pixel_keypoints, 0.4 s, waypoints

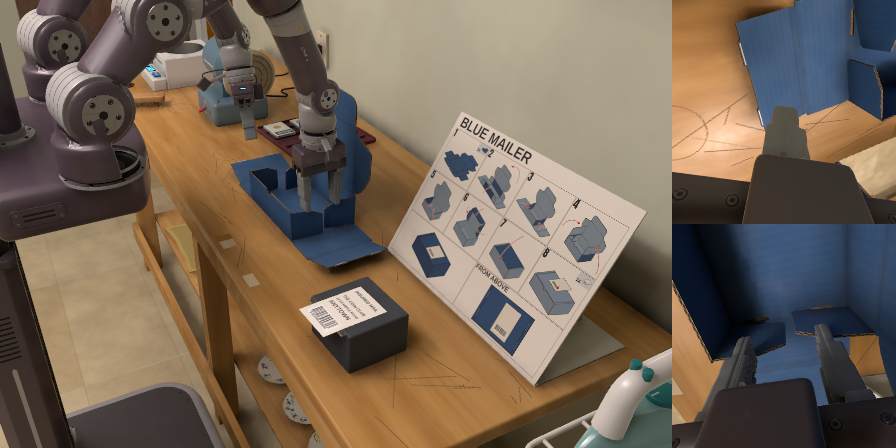R -32 -47 1328, 1 86 52, 88 -26 41, 54. L -202 -212 1572, 15 97 20, 12 18 -98, 0. Base. Camera 724, 0 -86 -52

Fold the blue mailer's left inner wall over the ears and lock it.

R482384501467473502499460502 L403309534415383532412382535 B500500500
